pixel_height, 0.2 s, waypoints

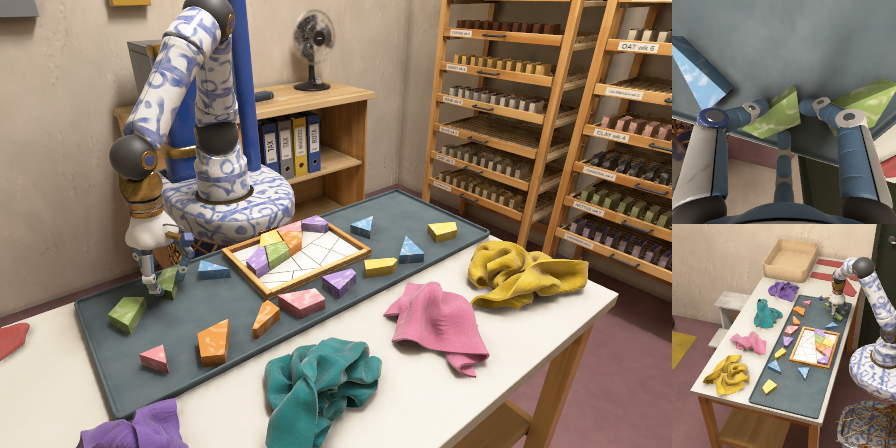R -340 495 687, 0 100 0, -85 0 -52, 41, tips 0 -29 146, 25 14 147, -25 14 147. Base. Camera 531, 0 48 88, 100 1 0

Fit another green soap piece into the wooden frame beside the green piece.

R163280033500500500496t500499500i499500500m501500500 B500500500
